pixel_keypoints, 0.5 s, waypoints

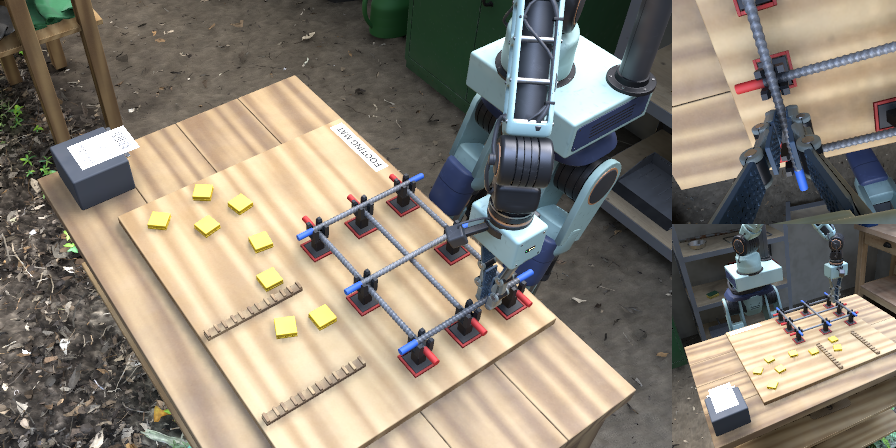R 241 109 1198, -1 68 74, -57 -61 55, 9. Base. Camera 1893, 0 -68 -73

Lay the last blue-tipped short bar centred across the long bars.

R663533506656613507646601503 B500500500
